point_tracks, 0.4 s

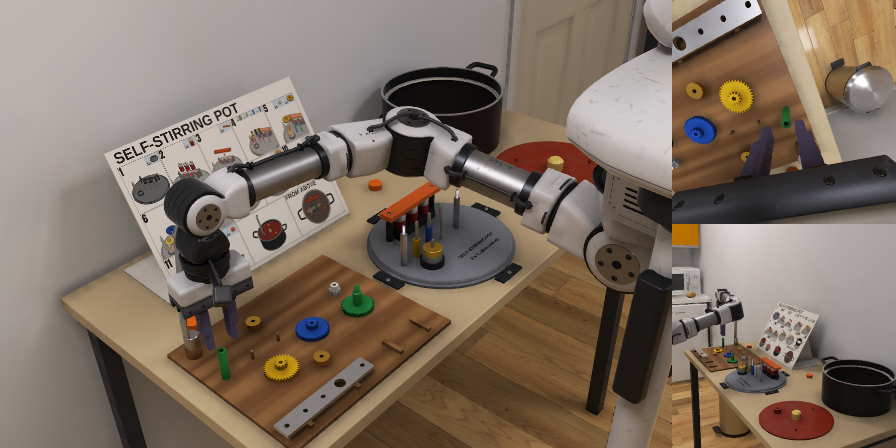R -172 165 1127, 7 84 54, -81 37 -46, 28. Base. Camera 835, -6 -84 -54
0: (206.6, 269.0, 1.062)
1: (233.4, 326.8, 1.139)
2: (205.0, 340.9, 1.116)
base: (0.000, 0.000, 0.000)

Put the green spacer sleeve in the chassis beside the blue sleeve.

0: (206.8, 272.5, 1.065)
1: (233.1, 330.2, 1.142)
2: (204.7, 344.1, 1.119)
